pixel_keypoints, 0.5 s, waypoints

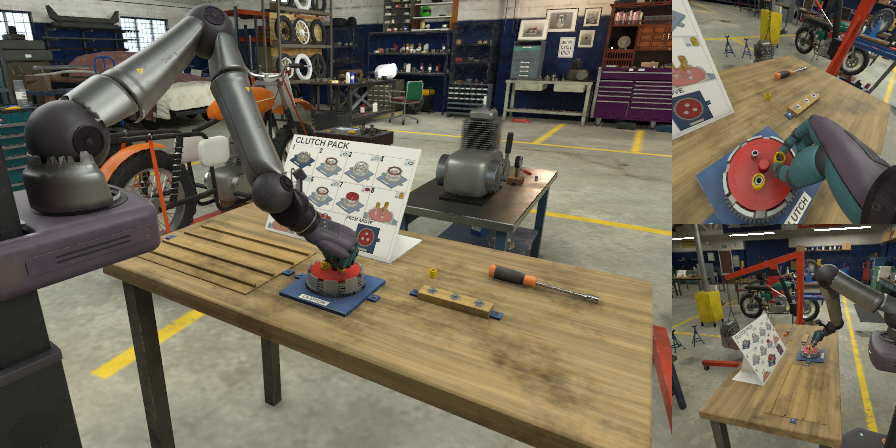R 11 83 998, 6 71 70, 99 4 -13, 6, tips 15 32 124, 15 61 125, 7 45 62, -10 43 56, -22 42 51. Base. Camera 489, 0 -94 -34

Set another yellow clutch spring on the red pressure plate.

R501503503499560502508561503t500508498i501493498m500500500r500500500l501500501 B500500500
